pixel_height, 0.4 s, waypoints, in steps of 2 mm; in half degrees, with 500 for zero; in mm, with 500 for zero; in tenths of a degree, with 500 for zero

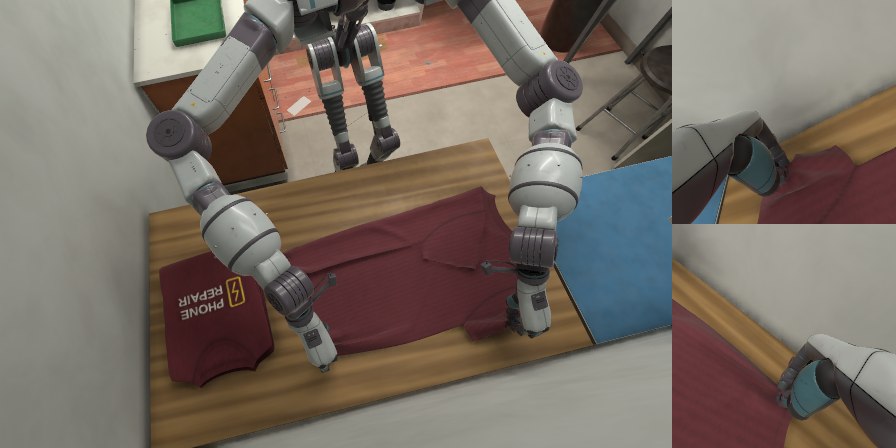R -76 966 66, 1 100 -2, 35 -2 -94, 0, tips 22 53 151, 28 70 154, 6 67 152. L 410 939 133, 0 100 -1, -34 1 94, 0, tips 17 -54 150, 26 -69 154, 6 -68 153. Base. Camera 1801, -4 92 40, 100 5 0

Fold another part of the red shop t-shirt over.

R323344424496500498500t505529486i500476490m500494496 L512308450496500498500t508472487i503522491m500508496 B500500500
